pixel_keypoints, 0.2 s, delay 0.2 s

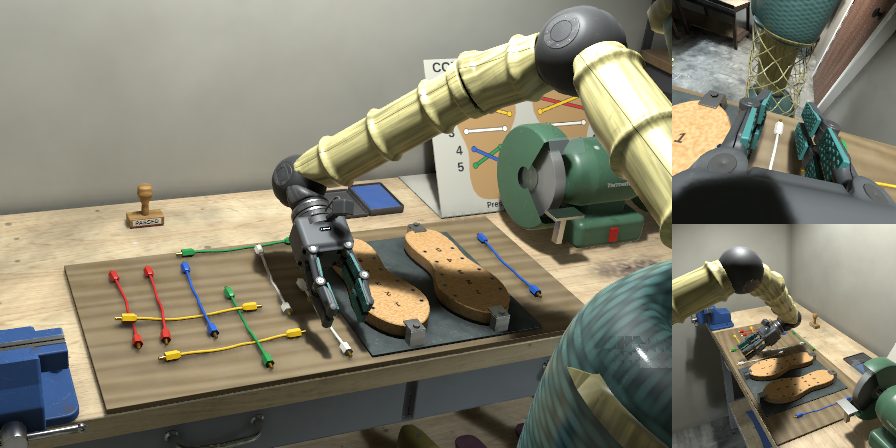R 13 117 1373, 30 79 -53, -92 11 -37, 42. Camera 1652, 8 -89 -46

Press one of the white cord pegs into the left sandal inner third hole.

R484526502528622501489631502
